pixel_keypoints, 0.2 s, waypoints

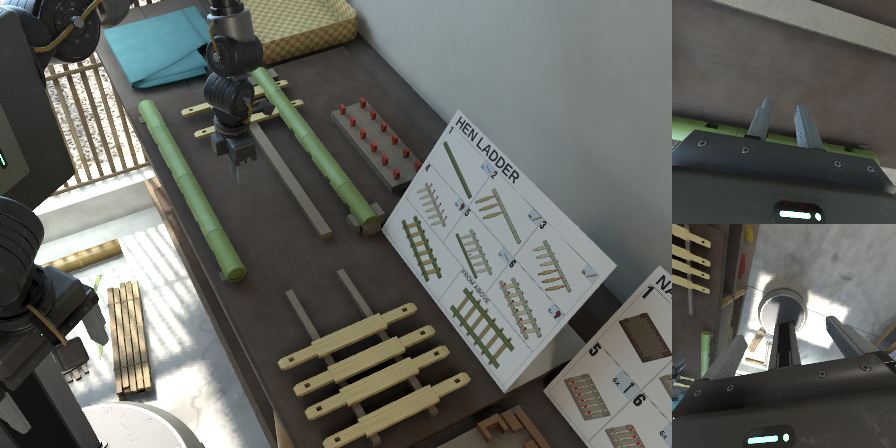R -298 164 754, 0 67 74, -48 65 -59, 110. L -205 -107 1480, -1 68 74, 46 66 -59, 32. Base. Camera 1092, 0 -67 -74

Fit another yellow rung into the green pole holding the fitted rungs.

R189628500 L405385475416461476405438477
